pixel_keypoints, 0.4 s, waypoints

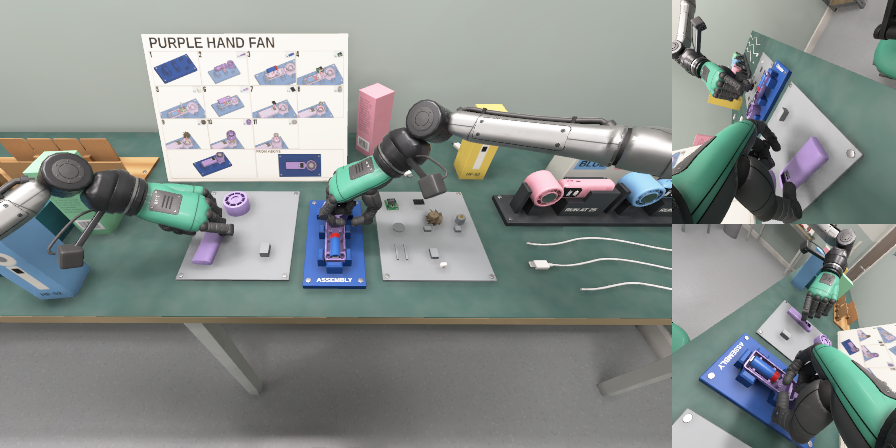R 22 2 536, -3 66 75, -100 2 -6, 2, tips 18 35 106, 19 59 107, 6 43 72, -10 41 64, -21 39 58. L -237 18 555, 7 32 95, -100 -4 9, 28, tips 16 -17 107, 16 -77 107, 6 -44 74, -10 -40 66, -21 -39 59. Base. Head 0 39. Camera 451, 0 -66 -75

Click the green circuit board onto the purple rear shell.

R563377664559450640544452638t500493501i499506500m500500502r500499502l500500502 L336478501t500500500i500500500m500500500r500500500l500500500 B500500500
